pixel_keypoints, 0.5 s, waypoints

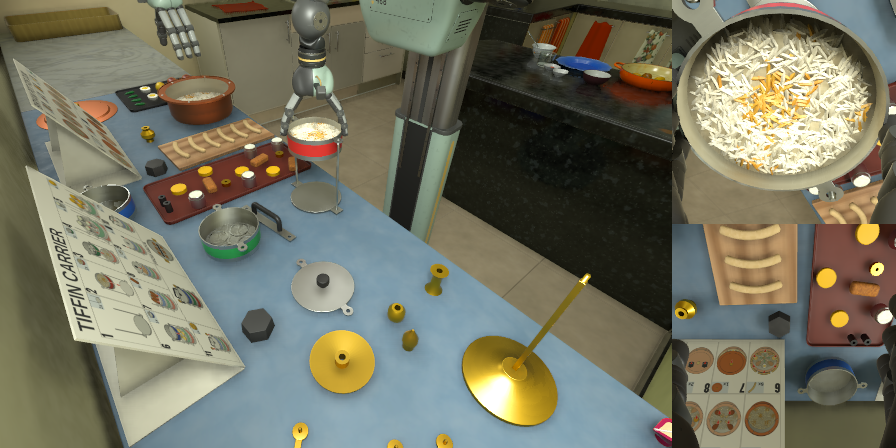R -422 -470 901, -2 75 67, 69 49 -53, 126, tips 0 -75 145, 23 74 147, 0 74 147, -23 74 147. L -53 -236 836, -2 74 67, -98 11 -14, 126, tips 0 73 146, 23 -72 147, 0 -75 146, -23 -72 147. Base. Camera 1456, 2 -75 -67

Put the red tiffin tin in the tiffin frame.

R325152500328224500352242500 L477336575452405570503399567t500474506i500512504m500518505r500512504
